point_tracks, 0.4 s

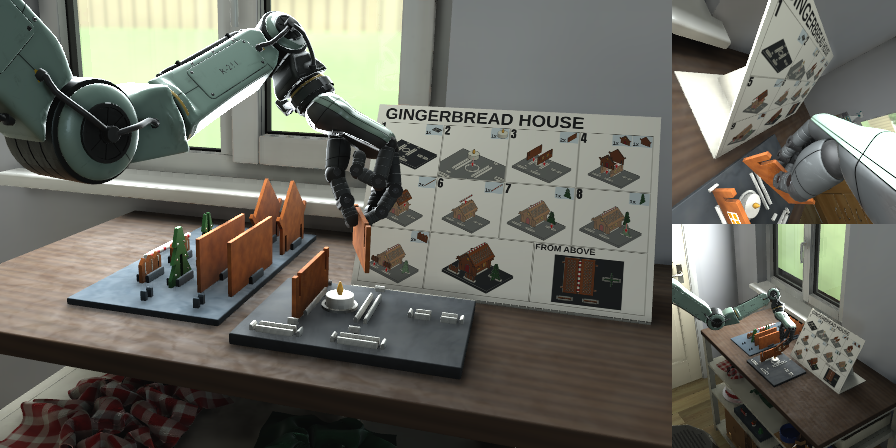R 34 -12 889, -2 99 -10, 100 3 5, 1, tips 19 45 148, 30 65 150, 8 66 150, -13 51 67. Base. Camera 351, 2 -96 -26
0: (361.2, 128.7, 0.901)
1: (352.0, 213.8, 0.888)
2: (367.0, 214.2, 0.889)
3: (0.019, 0.045, 0.148)
4: (0.030, 0.065, 0.150)
5: (0.008, 0.066, 0.150)
6: (-0.013, 0.051, 0.067)
base: (0.000, 0.000, 0.000)

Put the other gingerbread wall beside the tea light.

0: (381.7, 157.2, 0.877)
1: (364.8, 244.1, 0.870)
2: (379.5, 245.6, 0.866)
3: (0.021, 0.063, 0.142)
4: (0.028, 0.055, 0.147)
5: (0.007, 0.058, 0.146)
6: (-0.013, 0.050, 0.068)
